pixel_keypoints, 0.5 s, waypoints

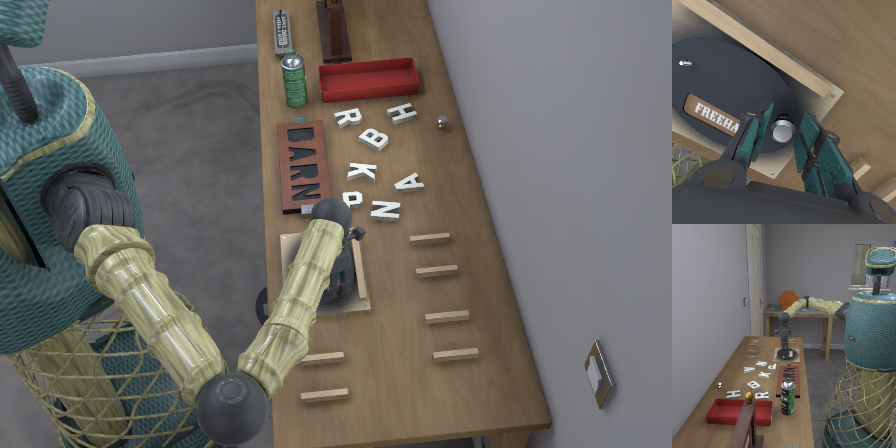R -3 133 1726, 3 63 78, 35 72 -60, 39. Camera 1470, -4 -64 -77

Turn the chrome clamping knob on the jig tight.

R496537500485582492510587508
